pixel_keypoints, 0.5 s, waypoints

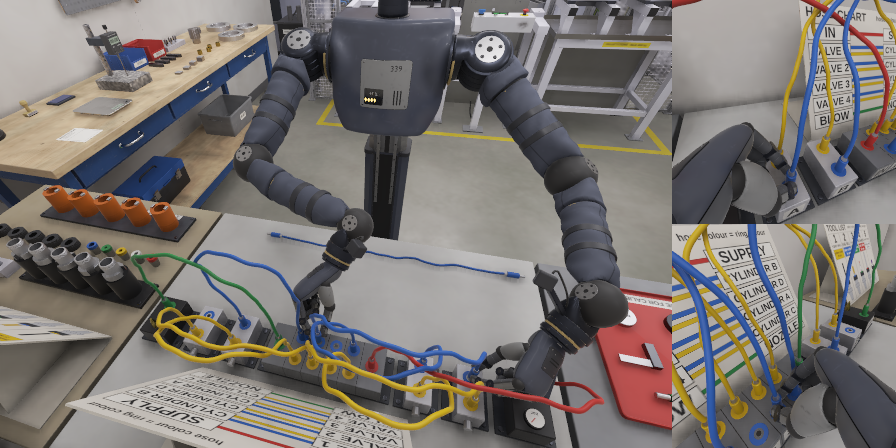R -37 213 634, 13 99 10, -98 14 -11, 0, tips 14 36 124, 17 57 126, 6 45 62, -10 43 56, -22 42 51. L 250 264 565, -59 41 69, 33 -65 68, 1, tips 14 -35 124, 17 -56 125, 6 -45 63, -11 -43 56, -22 -42 51. Base. Camera 674, -4 -72 -70

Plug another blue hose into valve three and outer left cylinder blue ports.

R473577513483663512476665513t504528488i504471486m500500500r500500500l501499500 L708715521638721512638734518t503473488i504526487m500500500r500500500l501500500 B500500500
